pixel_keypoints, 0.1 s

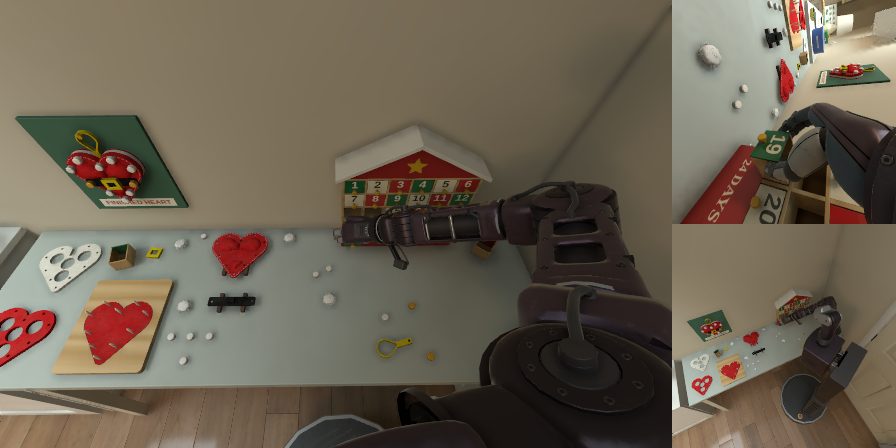R 44 30 770, -1 5 100, -100 2 -2, 41, tips 13 13 104, 20 67 105, 5 66 105, -9 35 47, -18 35 43. Base. Head -26 52. Camera 1523, 0 -62 -79

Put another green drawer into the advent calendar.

R520513506525514505507514505t501519496i499491499m500491498r500500500l500500500 B500500500 E501500
